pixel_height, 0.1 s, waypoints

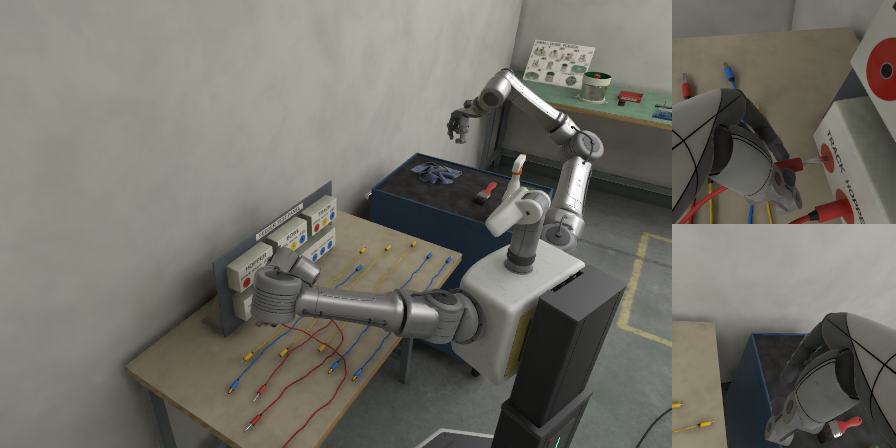R 417 708 1631, -16 99 -6, -33 0 94, 9, tips 17 32 122, 18 69 124, 6 47 80, -10 43 72. L -214 1091 1156, -31 79 53, 48 -35 80, 2, tips 18 -37 122, 19 -62 124, 7 -49 68, -11 -47 61. Base. Camera 1171, 0 54 84, 100 -1 0

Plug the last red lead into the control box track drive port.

R453139463500500500499t500499500i500500500m500500501r500500500 L263314081500500500498t501494498i502507496m500501500r500500500 B500500500
